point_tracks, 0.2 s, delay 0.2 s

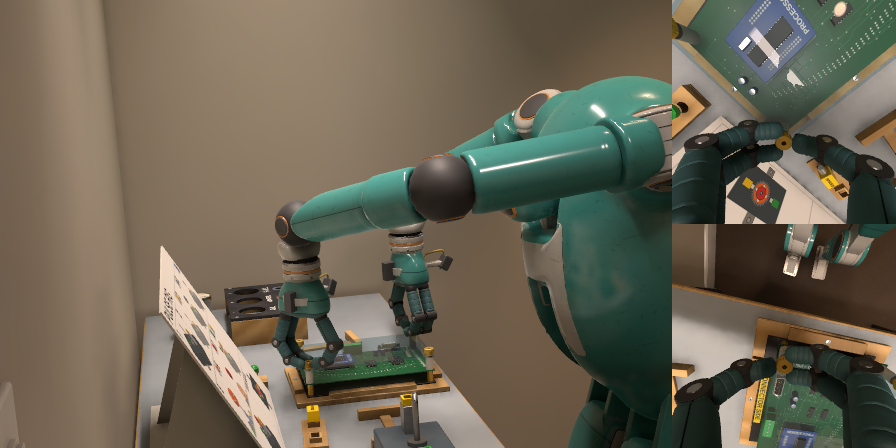R 131 189 1897, 7 98 18, 41 14 -90, 7, tips 0 -15 130, 12 9 131, -12 9 131. L -43 229 1748, 7 98 18, 80 5 -59, 7, tips 0 15 130, 12 -9 131, -12 -8 131. Base. Camera 600, -7 -98 -18
0: (406.6, 264.7, 1.875)
1: (407.3, 330.8, 1.909)
2: (414.6, 334.3, 1.884)
3: (0.000, -0.015, 0.130)
4: (0.012, 0.009, 0.131)
5: (-0.012, 0.009, 0.131)
10: (302.7, 293.7, 1.727)
11: (314.9, 368.0, 1.740)
12: (301.5, 365.7, 1.756)
13: (0.000, 0.015, 0.130)
14: (0.012, -0.009, 0.131)
15: (-0.012, -0.008, 0.131)
base: (0.000, 0.000, 0.000)

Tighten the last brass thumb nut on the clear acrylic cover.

0: (406.6, 264.4, 1.874)
1: (399.9, 331.1, 1.907)
2: (421.9, 333.0, 1.886)
3: (0.000, -0.020, 0.129)
4: (0.012, 0.019, 0.130)
5: (-0.012, 0.019, 0.130)
10: (302.6, 292.8, 1.726)
11: (321.6, 365.1, 1.748)
12: (294.6, 366.9, 1.748)
13: (0.000, 0.021, 0.129)
14: (0.012, -0.019, 0.130)
15: (-0.012, -0.019, 0.130)
